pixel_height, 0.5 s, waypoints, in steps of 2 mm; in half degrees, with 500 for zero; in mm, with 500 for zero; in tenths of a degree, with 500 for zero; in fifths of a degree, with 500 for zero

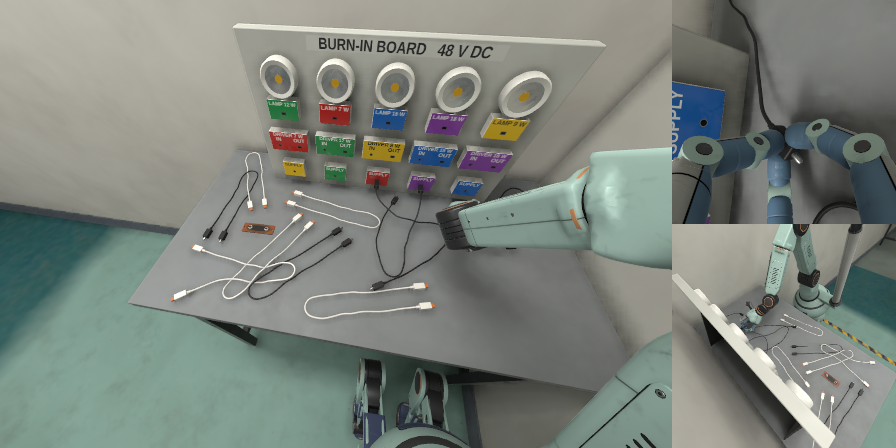R 354 490 385, 50 64 58, -43 77 -48, 7, tips 0 -9 143, 12 3 144, -13 3 144. Base. Head 10 54. Camera 1323, 0 80 59, 100 0 0

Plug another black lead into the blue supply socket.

R469222427497519503493t500503498i487497494m513497494 B500500500
